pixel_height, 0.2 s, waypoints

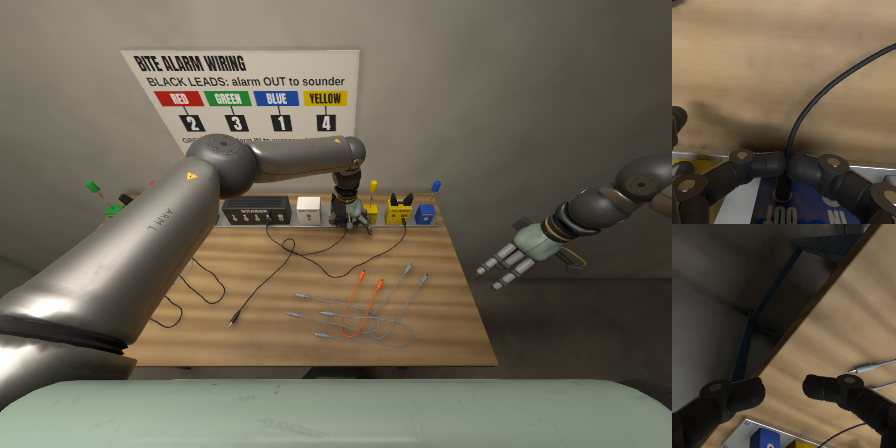R 445 534 298, -15 98 9, -77 -6 -64, 25, tips 0 -22 129, 23 102 129, 0 20 131, -23 103 129. L 38 619 476, 5 100 2, -100 5 2, 0, tips 0 11 130, 23 -78 145, 0 -6 132, -23 -78 145. Base. Head 0 52. Camera 662, 0 79 62, 100 0 0

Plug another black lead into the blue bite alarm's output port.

R500258128500500500500t500500500i500500500m500500500r500500500 L345222046505499499500t500485489i500500500m500525480r500500500 B500500500 E499500
